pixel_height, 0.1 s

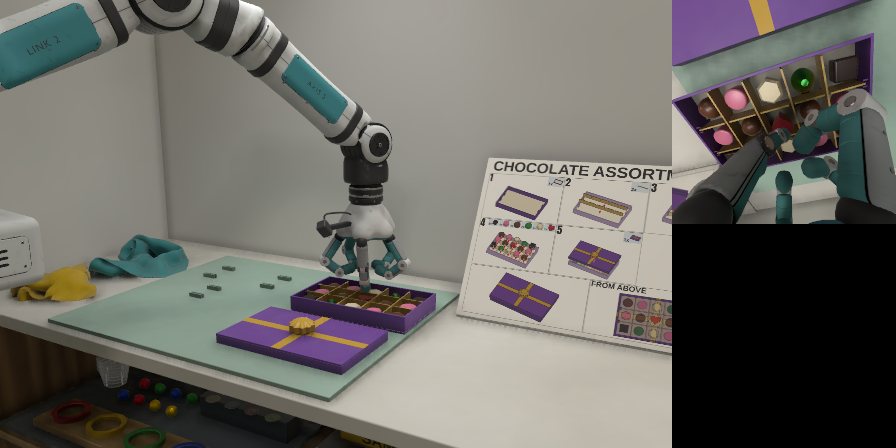R 49 348 1082, -1 100 0, 20 0 98, 20, tips 0 -1 147, 26 -8 108, 16 22 108, -16 22 108, -26 -8 109. Base. Camera 401, 0 21 98, 100 1 0

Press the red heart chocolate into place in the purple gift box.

R365287047500500500501t500500500i500500500m500499500r500500501l500500501 B500500500
